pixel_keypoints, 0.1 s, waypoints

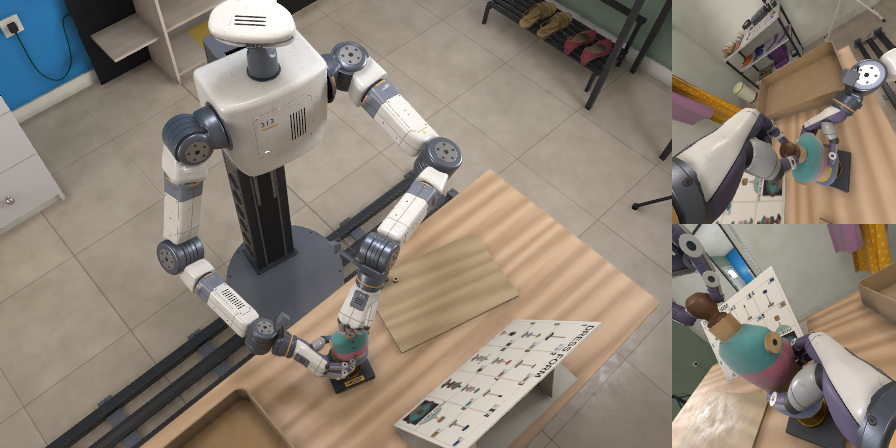R 28 323 1595, 86 -15 49, 42 76 -50, 51, tips 16 13 124, 22 78 125, 5 80 125, -12 80 122, -27 76 109. L 35 239 1475, 1 54 84, 45 -75 48, 10, tips 20 -30 124, 15 -66 125, 7 -44 64, -10 -41 57, -22 -40 52. Base. Camera 1673, 0 -54 -84

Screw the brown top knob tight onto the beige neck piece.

R469706503505675501514702506t497537490i500482497m500487498r500496500l500498500 L514617501517648497510652504t499459479i509541477m500499499r499498498l500500500 B500500500
